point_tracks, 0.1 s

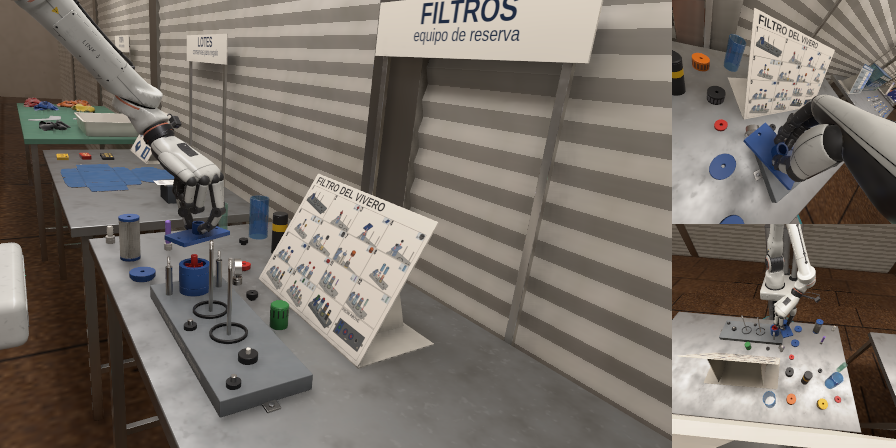R -310 -3 1099, -9 95 30, 95 17 -25, 17, tips 21 47 176, 34 86 178, 9 85 177, -14 61 80, -31 59 72. Base. Camera 507, 9 -95 -29
0: (197.2, 169.1, 1.063)
1: (189.6, 220.2, 1.104)
2: (204.2, 223.1, 1.094)
3: (0.021, 0.047, 0.176)
4: (0.034, 0.086, 0.178)
5: (0.009, 0.085, 0.177)
6: (-0.014, 0.061, 0.080)
7: (-0.031, 0.059, 0.072)
base: (0.000, 0.000, 0.000)

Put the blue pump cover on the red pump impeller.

0: (195.5, 169.6, 1.035)
1: (191.3, 222.6, 1.074)
2: (199.3, 224.8, 1.065)
3: (0.024, 0.070, 0.169)
4: (0.031, 0.072, 0.174)
5: (0.008, 0.074, 0.172)
6: (-0.015, 0.061, 0.080)
7: (-0.030, 0.059, 0.073)
